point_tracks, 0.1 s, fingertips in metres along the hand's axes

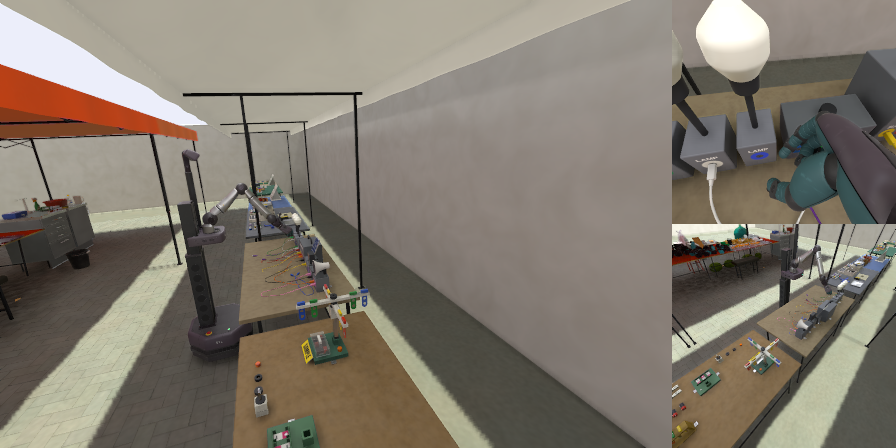R -417 99 2508, 6 67 74, 97 13 -19, 15, tips 15 25 125, 15 68 125, 7 44 74, -10 40 66, -21 39 59. Base. Camera 882, -5 -96 -27
0: (285.9, 225.1, 2.420)
1: (286.5, 233.8, 2.512)
2: (290.3, 234.3, 2.505)
3 thumb: (0.015, 0.025, 0.125)
4 index: (0.015, 0.068, 0.125)
5 middle: (0.007, 0.044, 0.074)
6 ring: (-0.010, 0.040, 0.066)
7 little: (-0.021, 0.039, 0.059)
base: (0.000, 0.000, 0.000)

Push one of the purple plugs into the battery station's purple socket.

0: (284.7, 226.4, 2.390)
1: (283.8, 235.3, 2.478)
2: (287.8, 235.6, 2.478)
3 thumb: (0.015, 0.026, 0.125)
4 index: (0.015, 0.068, 0.126)
6 ring: (-0.010, 0.041, 0.065)
